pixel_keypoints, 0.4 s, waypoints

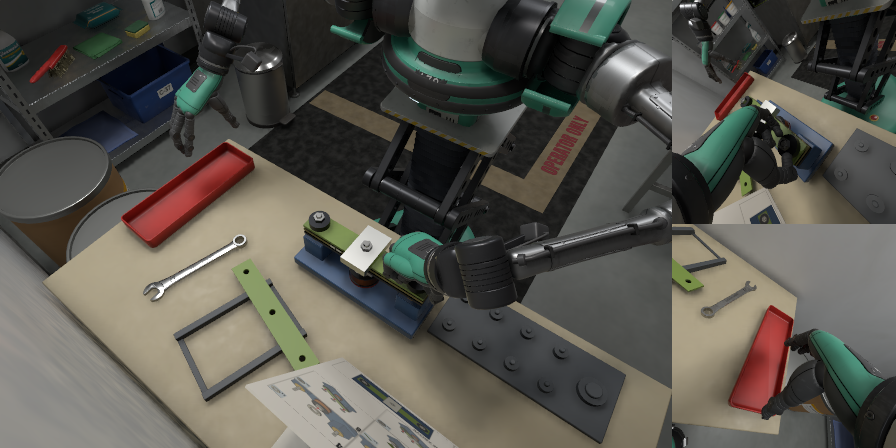R -259 -181 876, 4 60 80, -74 55 -38, 96, tips 15 -12 123, 21 106 124, 4 106 125, -13 107 122, -28 104 102. L 127 89 661, 4 60 80, 49 69 -54, 16, tips 17 -25 106, 17 -69 108, 6 -44 74, -10 -40 66, -21 -40 59. Base. Camera 1542, -3 -60 -80

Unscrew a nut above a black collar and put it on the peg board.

R357294500398349500351389500t500500500 L590515504577593505582569501t500500500m500501499r500500500l499500500 B500500500
